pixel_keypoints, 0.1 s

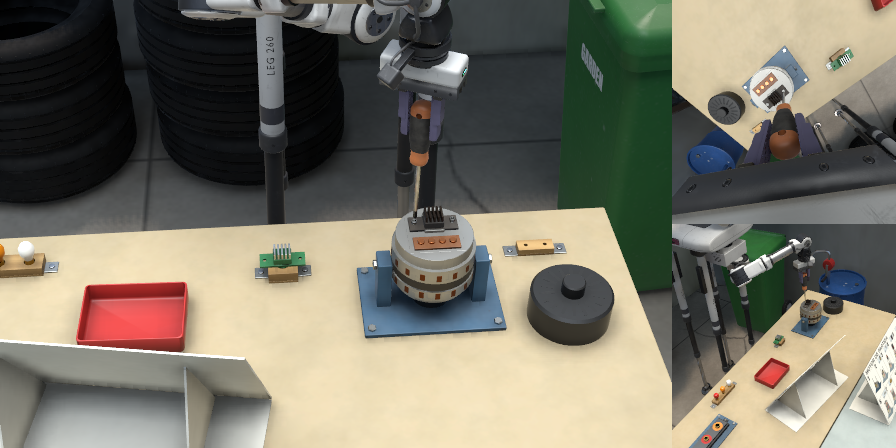R 119 -136 1543, 1 75 67, -93 -25 29, 31. Base. Camera 1261, 0 -74 -67

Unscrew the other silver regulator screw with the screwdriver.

R590248498595366495576345502 B500500500
